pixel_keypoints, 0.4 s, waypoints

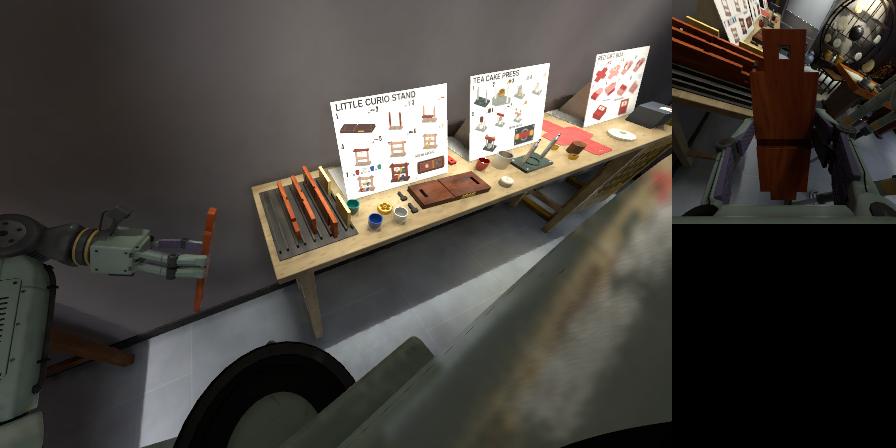R -276 64 456, 89 15 43, 35 37 -86, 69. Base. Camera 1328, 0 -65 -76

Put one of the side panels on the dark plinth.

R284524465368523450357551456 B499499500
